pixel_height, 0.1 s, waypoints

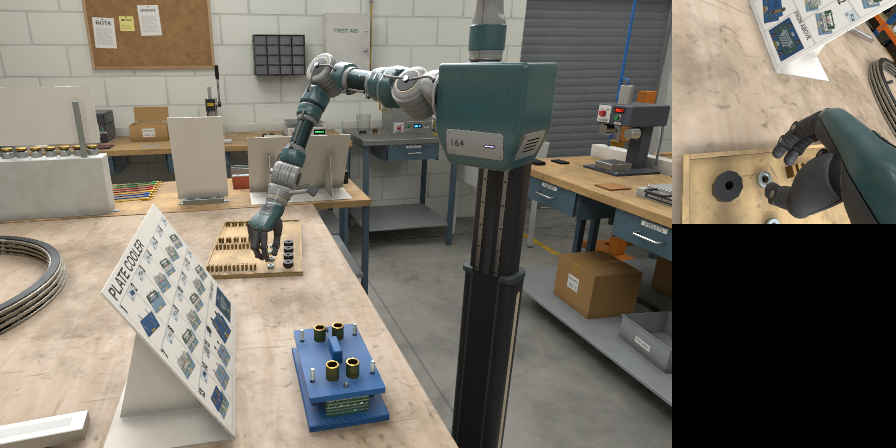R -183 491 1203, -1 100 -2, -52 -2 -85, 27, tips 15 26 125, 24 67 126, 6 68 125, -10 40 66, -22 39 59. Base. Camera 545, 0 32 95, 100 0 0

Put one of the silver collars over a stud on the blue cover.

R269254050500499500501t500500500m501500500r500500500l500500499 B500500500
